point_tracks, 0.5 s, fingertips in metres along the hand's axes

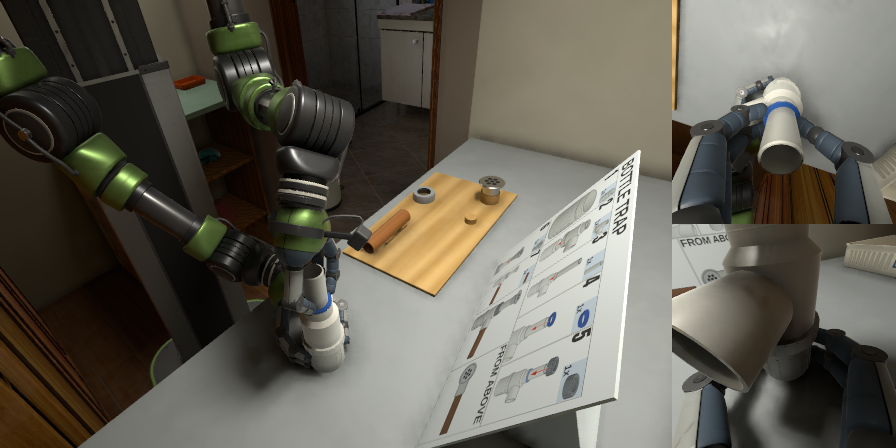R -19 191 623, 47 71 -53, -88 35 -32, 49, tips 0 -33 145, 12 33 146, -12 33 146. L -30 101 548, 10 81 58, -38 57 -73, 27, tips 0 19 143, 12 -26 147, -12 -24 147. Base. Camera 544, -10 -80 -59
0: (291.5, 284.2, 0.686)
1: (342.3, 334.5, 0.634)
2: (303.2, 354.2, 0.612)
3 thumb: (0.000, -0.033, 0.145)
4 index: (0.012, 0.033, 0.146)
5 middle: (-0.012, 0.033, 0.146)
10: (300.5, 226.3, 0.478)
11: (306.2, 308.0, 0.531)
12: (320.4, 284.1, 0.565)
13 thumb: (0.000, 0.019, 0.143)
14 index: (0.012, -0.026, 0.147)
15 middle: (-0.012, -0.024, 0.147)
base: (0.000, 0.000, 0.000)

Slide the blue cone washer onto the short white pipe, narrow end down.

0: (291.8, 284.3, 0.686)
1: (338.6, 336.6, 0.632)
2: (307.7, 352.2, 0.614)
3 thumb: (0.000, -0.002, 0.134)
4 index: (0.012, 0.005, 0.137)
5 middle: (-0.012, 0.007, 0.139)
10: (300.6, 225.3, 0.478)
11: (306.4, 307.8, 0.530)
12: (320.1, 281.2, 0.568)
13 thumb: (0.000, 0.021, 0.143)
14 index: (0.012, -0.027, 0.147)
15 middle: (-0.012, -0.027, 0.147)
